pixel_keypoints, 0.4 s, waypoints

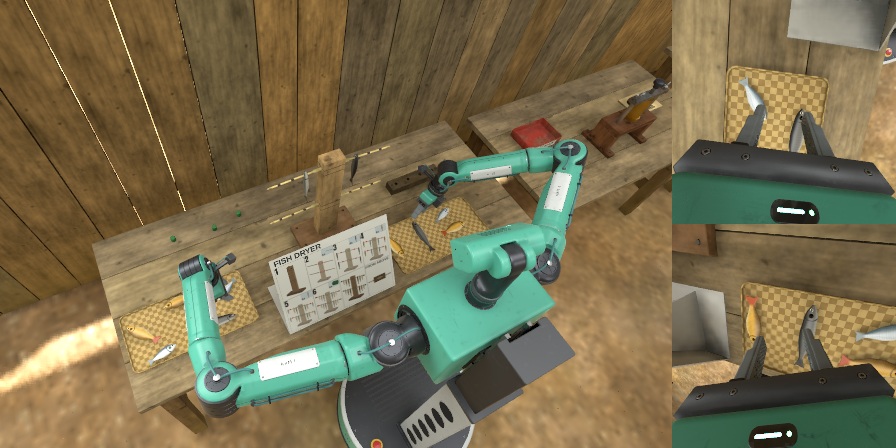R 310 -44 1678, -35 62 70, 64 -39 66, 48. L -354 214 1450, 20 40 89, 42 79 -45, 48. Base. Camera 1481, 8 -54 -84

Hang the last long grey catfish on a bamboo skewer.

R593479522579510538593501523 L374617524382652517377625518 B500500500
